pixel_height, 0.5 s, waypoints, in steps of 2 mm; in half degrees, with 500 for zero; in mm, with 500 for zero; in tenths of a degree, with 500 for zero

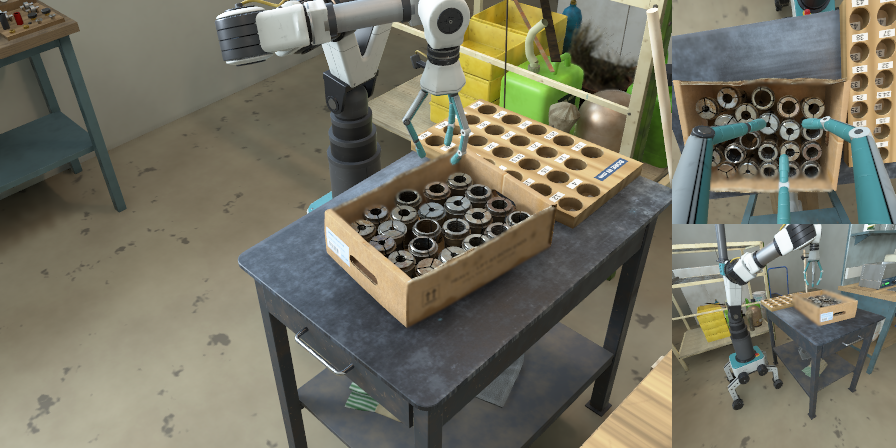R 154 789 1209, 0 100 0, 100 0 7, 63, tips 0 -38 200, 33 19 199, -33 19 199. Base. Camera 1771, -5 62 78, 100 8 0

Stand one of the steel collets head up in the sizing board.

R454182483500436500500t500500500i500501500m500501500 B500500500
